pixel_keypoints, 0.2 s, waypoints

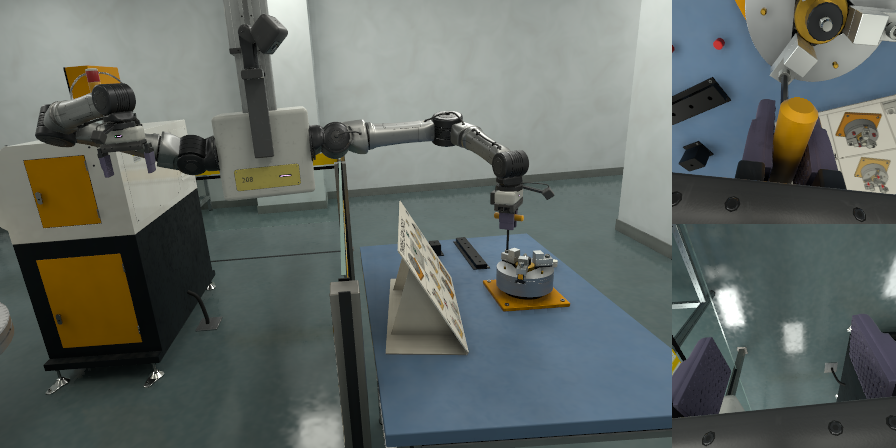R -522 -138 1138, 9 95 30, -99 12 -8, 94. L 493 0 1287, 8 95 31, -59 29 -76, 17. Base. Camera 628, -9 -95 -30

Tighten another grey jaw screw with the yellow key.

R284346500 L671438500667500506674498492 B500500500
